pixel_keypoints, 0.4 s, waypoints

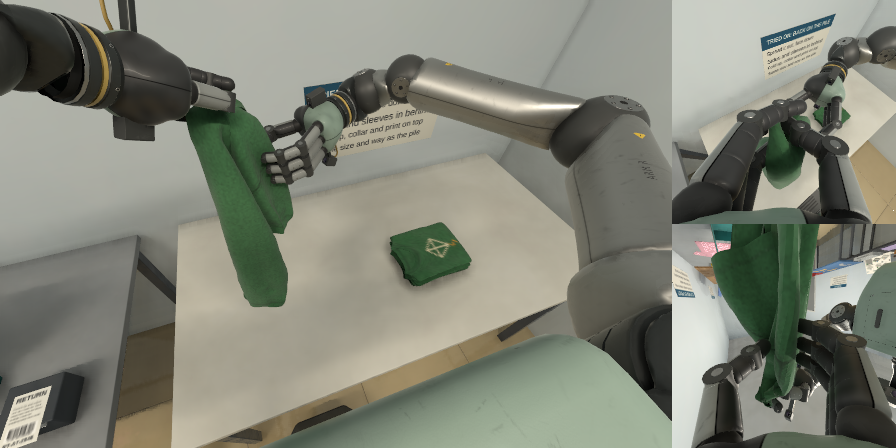R -110 -104 441, -72 62 -31, 68 56 -47, 28, tips 0 -25 145, 23 21 147, 0 21 147, -23 21 147. L -155 -160 359, 27 -24 93, 95 24 -21, 0, tips 0 4 141, 23 14 139, 0 -11 150, -23 11 141. Base. Head -18 50. Camera 856, 0 -64 -77

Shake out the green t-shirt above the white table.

R486347500425396492437410507t500508500i500492500m500492500r500492500 L293282499389318498373315501t500482488i500501499m500526487r500503498 B500500500
